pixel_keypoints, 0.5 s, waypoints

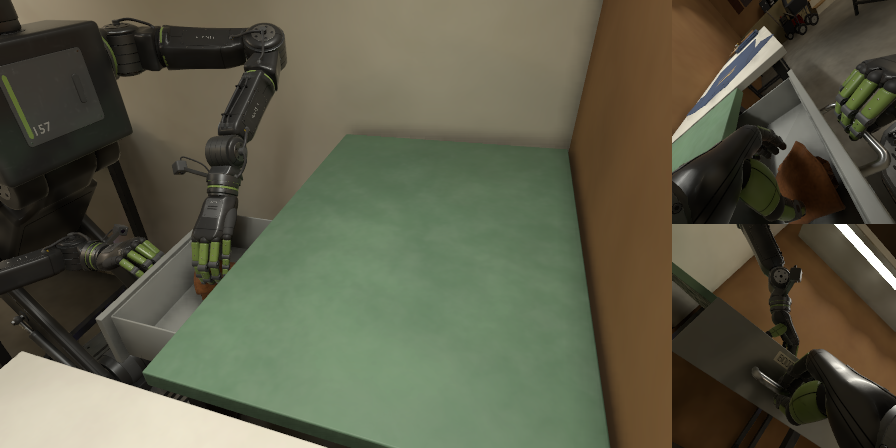R -355 104 932, 81 58 5, 48 -62 -62, 0, tips 16 40 123, 21 52 124, 5 48 125, -12 54 121, -27 56 109. L -238 80 891, 8 86 51, 23 -51 83, 76, tips 15 -1 124, 21 -92 126, 4 -92 125, -12 -93 122, -27 -91 109. Base. Camera 1271, -7 -83 -55

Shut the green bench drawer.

R283524499329576500332569500t503532483i498483491m500493496r501494497l500495499 L354413436381482444358521439t500500500i500500500m500500500r500500500l499497499 B500500500
